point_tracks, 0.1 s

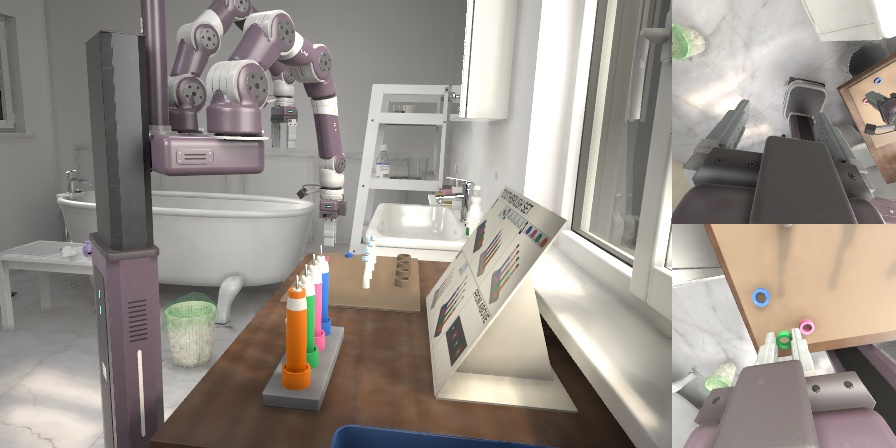R -18 49 1419, -3 98 19, -15 18 -97, 23. L -177 -266 1657, -3 98 18, 56 17 -81, 94. Base. Camera 370, 3 -98 -19
0: (329.9, 198.5, 1.396)
1: (329.8, 238.3, 1.439)
2: (327.5, 241.5, 1.398)
10: (282.6, 107.0, 1.635)
11: (290.6, 144.4, 1.611)
12: (274.5, 143.1, 1.703)
base: (0.000, 0.000, 0.000)

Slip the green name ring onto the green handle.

0: (331.1, 191.9, 1.347)
1: (330.8, 233.6, 1.388)
2: (328.6, 236.3, 1.350)
10: (282.6, 107.0, 1.635)
11: (290.7, 144.4, 1.611)
12: (274.5, 143.1, 1.703)
